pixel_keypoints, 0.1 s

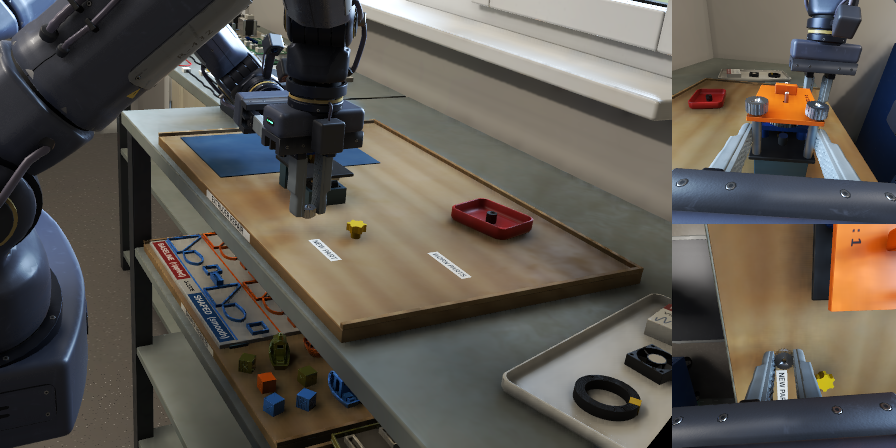R -34 -24 972, -8 92 39, 86 -13 49, 19. L -48 -118 1112, 44 50 -75, -89 11 -45, 65. Camera 405, 8 -92 -39

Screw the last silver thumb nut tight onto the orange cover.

R484265493469415498483413489 L432322500439376502489370498
